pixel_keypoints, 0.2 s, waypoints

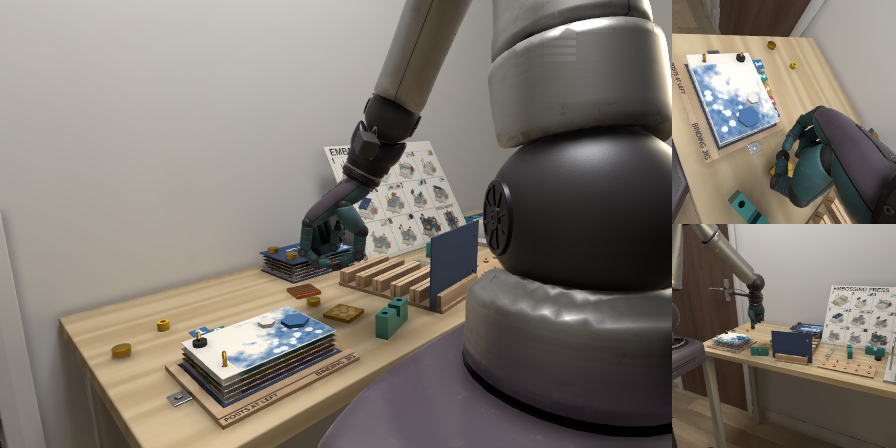R 1 68 637, 17 98 12, -96 14 24, 5, tips 18 32 107, 18 59 108, 7 43 68, -10 41 61, -22 40 55. Base. Camera 298, -3 -98 -21

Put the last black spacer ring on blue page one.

R456458411476586422461588414t500502498i501496498m500500501r500500500l500500500 B500500500
